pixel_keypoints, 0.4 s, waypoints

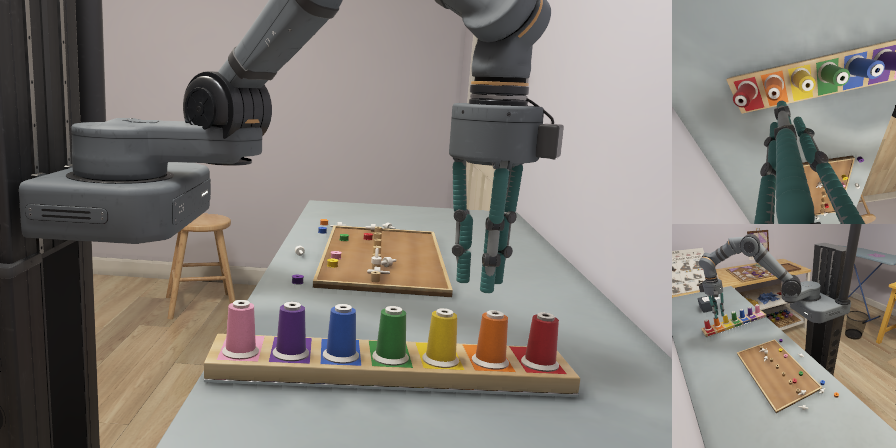R 174 60 749, -4 98 21, -86 8 -51, 31. Base. Camera 335, 5 -97 -22

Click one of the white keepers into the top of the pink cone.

R597402695599522695584531684 B500500500
